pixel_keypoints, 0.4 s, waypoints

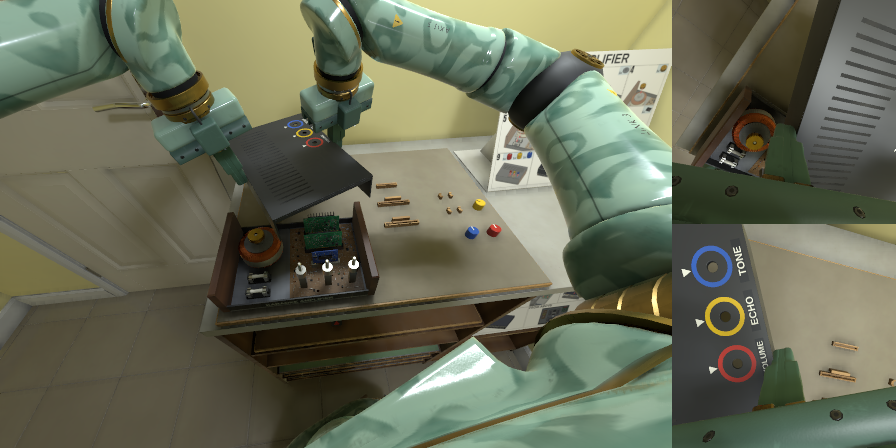R 0 -162 461, -3 39 92, 84 -49 23, 0. L -167 -83 398, 17 55 81, 82 -54 19, 0. Base. Head -27 50. Camera 1263, 0 -64 -77

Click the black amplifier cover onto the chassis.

R501322366498411402511407393 L360315529407420504396423514 B500500500
